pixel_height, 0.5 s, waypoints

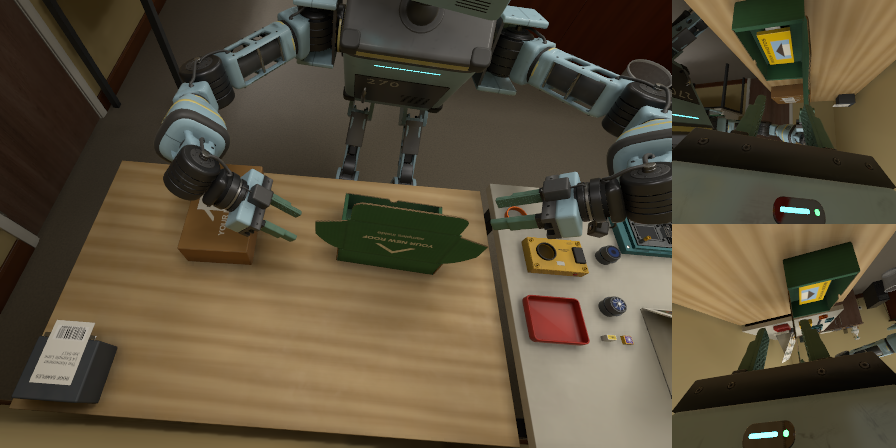R -57 613 329, 76 64 -10, 13 0 99, 45. L 334 538 322, -70 68 22, -43 -16 -89, 50. Base. Camera 805, 5 88 47, 100 -5 0

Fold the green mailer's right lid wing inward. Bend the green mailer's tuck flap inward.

R315242180499500500500 L466216285524468521500 B500500500
